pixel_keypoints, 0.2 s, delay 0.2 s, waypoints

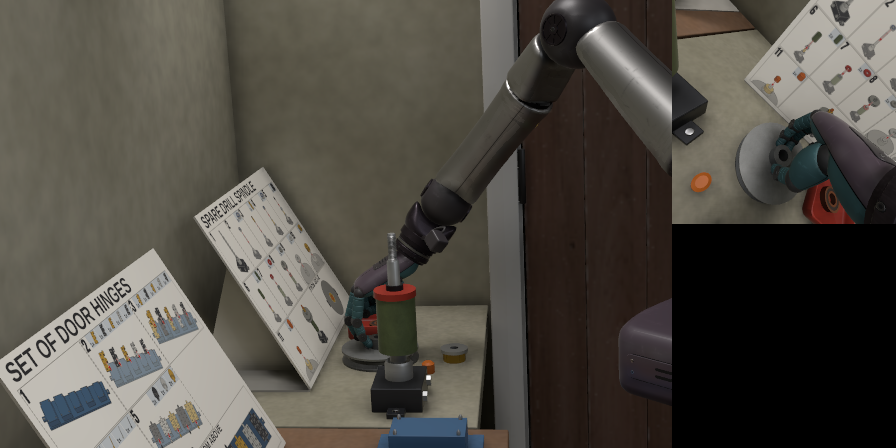R 69 177 1635, 6 98 21, -100 7 -1, 23, tips 15 28 124, 23 66 125, 6 67 125, -10 40 60, -21 39 54. Base. Camera 559, -7 -98 -21

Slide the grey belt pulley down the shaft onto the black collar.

R538526496551638495532640495t502525491i499487496m500488496r500501497l500501498 B500499500
